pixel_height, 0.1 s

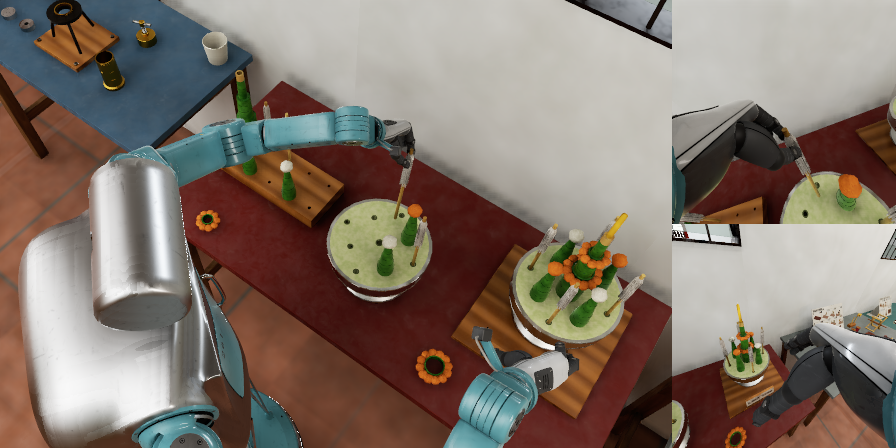R 310 981 351, -3 82 58, 100 0 4, 96, tips 15 -12 123, 21 106 124, 4 106 125. L 169 1164 862, 32 93 -17, -48 0 -88, 0, tips 22 -36 124, 21 -59 127, 5 -40 64. Camera 1533, 1 86 51, 100 -1 0

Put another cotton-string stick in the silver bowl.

R523351552t500500500 L406157369t501488496i500510497m500500500
